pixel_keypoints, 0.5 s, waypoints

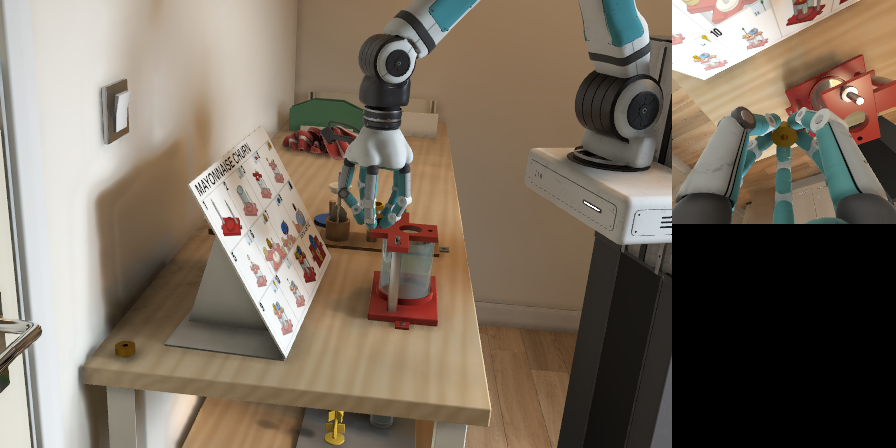R 62 -12 1221, -6 94 34, 100 4 8, 24, tips 0 -20 146, 19 -6 147, 12 16 147, -12 16 146, -18 -6 146. Base. Camera 1433, 5 -94 -34

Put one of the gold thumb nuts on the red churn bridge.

R562344581549443581565445577t500513493i481506489m489485489r512486490l516505491
